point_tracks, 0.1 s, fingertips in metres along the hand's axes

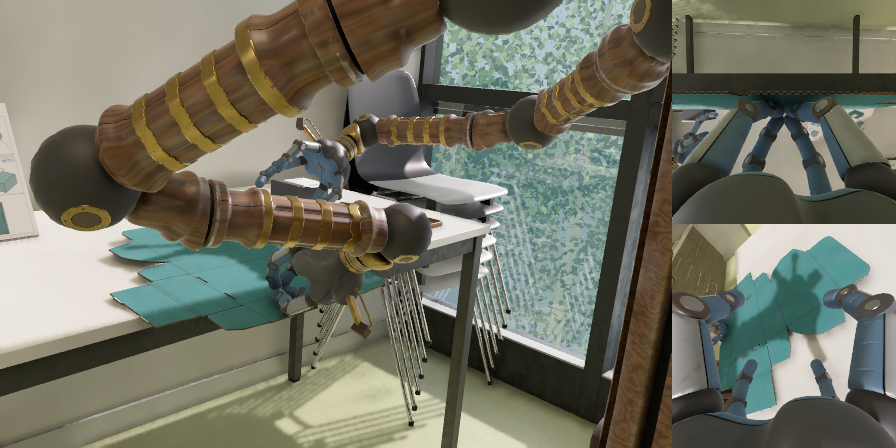R -106 -66 1389, -64 57 -51, 12 74 67, 144, tips 0 -82 179, 82 0 179, 0 81 179, -82 0 179. L -89 106 1064, -64 33 69, -26 75 -60, 7, tips 0 14 177, 12 0 177, 0 -13 177, -12 1 177. Base. Camera 1128, 6 -97 -24
0: (322.4, 164.6, 1.451)
1: (280.3, 163.5, 1.335)
2: (293.2, 220.4, 1.444)
3 thumb: (0.000, -0.082, 0.179)
4 index: (0.082, 0.000, 0.179)
5 middle: (0.000, 0.081, 0.179)
6 ring: (-0.082, 0.000, 0.179)
10: (327.2, 265.6, 0.980)
11: (279.9, 292.6, 1.055)
12: (284.9, 279.4, 1.072)
13 thumb: (0.000, 0.014, 0.177)
14 index: (0.012, 0.000, 0.177)
15 middle: (0.000, -0.013, 0.177)
16 ring: (-0.012, 0.001, 0.177)
base: (0.000, 0.000, 0.000)

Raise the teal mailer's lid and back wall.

0: (318.4, 168.1, 1.461)
1: (273.8, 161.3, 1.350)
2: (289.7, 223.3, 1.441)
5 middle: (0.000, 0.082, 0.179)
10: (326.8, 269.2, 0.981)
11: (280.1, 294.7, 1.057)
12: (284.1, 284.0, 1.071)
13 thumb: (0.000, 0.011, 0.176)
14 index: (0.008, 0.000, 0.175)
15 middle: (0.000, -0.009, 0.175)
16 ring: (-0.008, 0.000, 0.175)
